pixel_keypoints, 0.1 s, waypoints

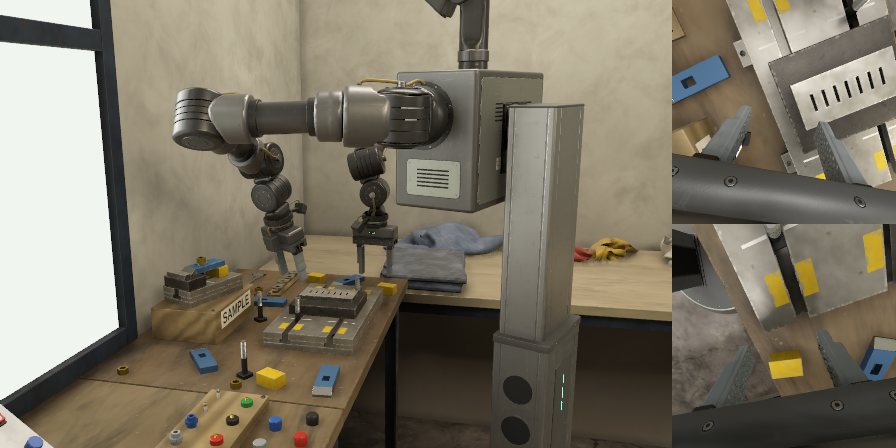R 105 122 1644, 2 98 21, -93 -6 37, 66. L -104 116 1497, 21 90 37, 66 15 -73, 66. Base. Camera 542, -1 -98 -21

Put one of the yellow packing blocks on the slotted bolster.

R548511534563577532534572535 L431494563437570539444557551 B500500500
